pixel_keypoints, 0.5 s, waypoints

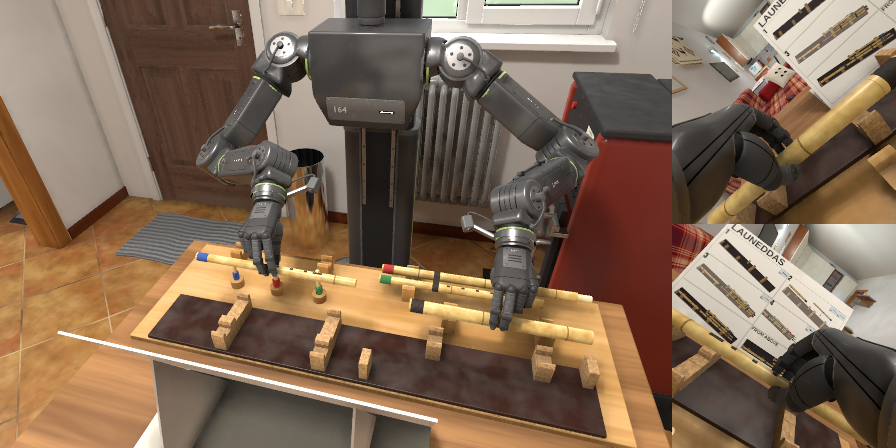R -112 78 764, 11 97 21, -27 23 -93, 10, tips 12 27 104, 20 49 105, 5 49 105, -8 35 48, -18 34 43. L 261 154 701, -5 96 27, 27 -25 93, 17, tips 13 -24 104, 20 -54 105, 5 -54 105, -8 -35 47, -18 -35 43. Base. Camera 632, -4 -82 -57

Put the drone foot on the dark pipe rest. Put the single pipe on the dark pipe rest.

R423540438435640433430647443t501511497i498494498m500495498r500500501l500500500 L666559482655660473655669492t501489497i499506499m500505498r500500500l500500500 B500500500
